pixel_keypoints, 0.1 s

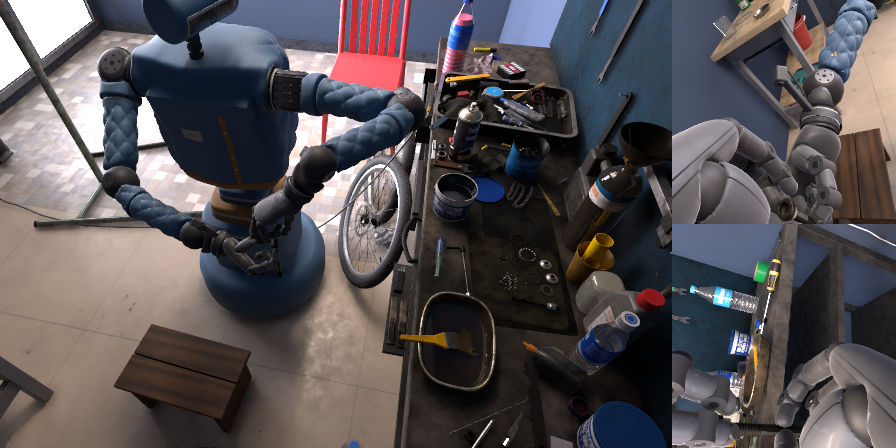R -134 58 989, 95 -32 -2, 31 93 -22, 0, tips 17 36 108, 24 52 109, 6 45 63, -14 43 56. L -138 20 946, 0 64 77, 96 -22 18, 23, tips 17 -27 123, 25 -67 125, 6 -67 125, -13 -40 66. Camera 876, 0 -65 -76

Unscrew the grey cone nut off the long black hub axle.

R396559499442529499444541499t506515494i499481482m500500500r500500500 L432456500447512493431510505t500500500i500501500m500500500r500500500
